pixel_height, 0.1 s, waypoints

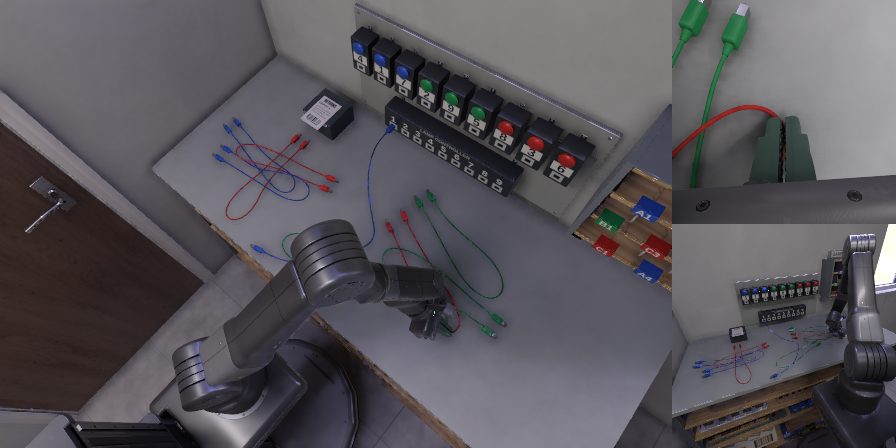R 147 1126 225, 52 81 -26, -36 -7 -93, 2. Base. Camera 1145, -11 90 43, 99 12 0

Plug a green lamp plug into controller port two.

R446331017500500500522 B500500500
